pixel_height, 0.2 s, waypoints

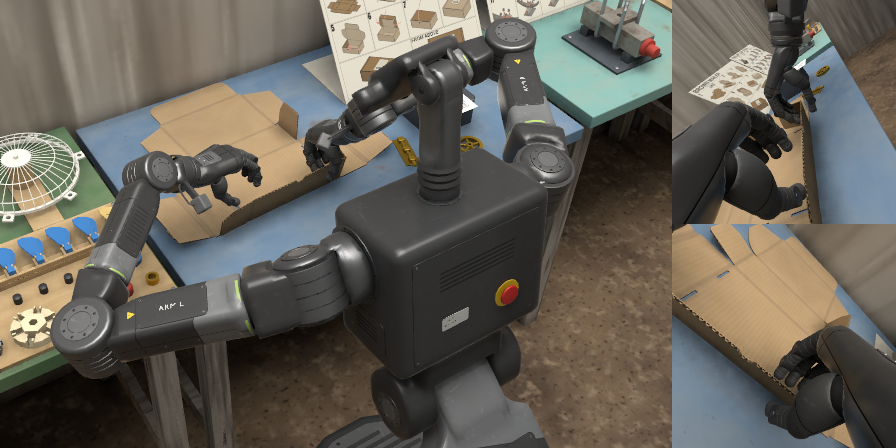R 13 1141 1333, 0 100 0, -70 0 71, 24, tips 15 27 125, 21 66 125, 4 66 125, -12 67 122, -28 69 109. L -133 1094 1216, 34 89 29, -64 45 -62, 36, tips 15 -21 125, 21 -72 125, 4 -72 125, -13 -73 121, -28 -75 109. Base. Camera 1211, 2 69 72, 100 -3 0

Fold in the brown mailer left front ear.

R320173055500500500499t500500499i500500501m500500499r500500500l500500500 L243193112504510499501t500500500i500500500m500500500r500501500l500501500 B500500500
